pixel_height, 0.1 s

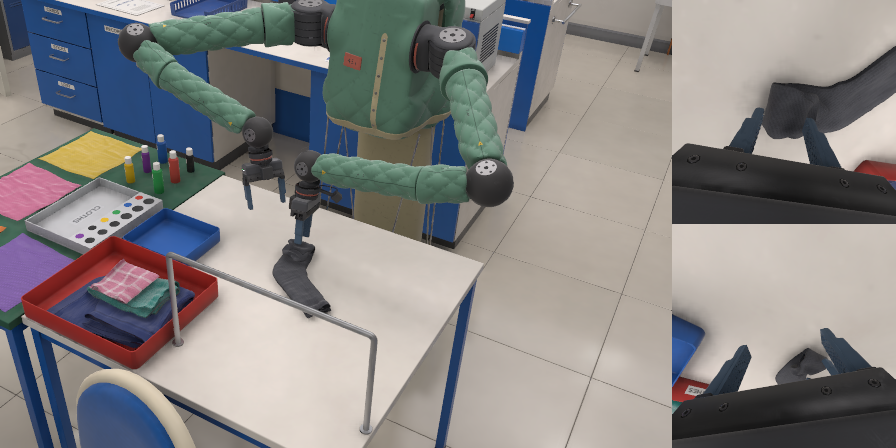R -159 1146 1812, 13 96 -26, 90 0 43, 91. L -49 1186 1699, -8 97 -22, -33 -24 -91, 51. Base. Camera 1242, 2 56 83, 100 -4 0

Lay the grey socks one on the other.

R266201096 L302239042496500501498 B500500500
